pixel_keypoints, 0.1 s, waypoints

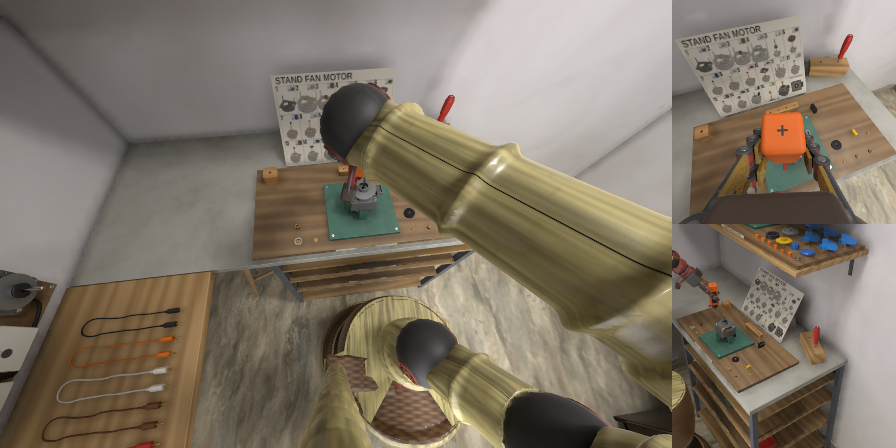R 53 -158 522, 11 -17 98, 98 15 -8, 41. Camera 677, 0 -48 -88

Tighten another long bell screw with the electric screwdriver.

R520395529511402521532407523
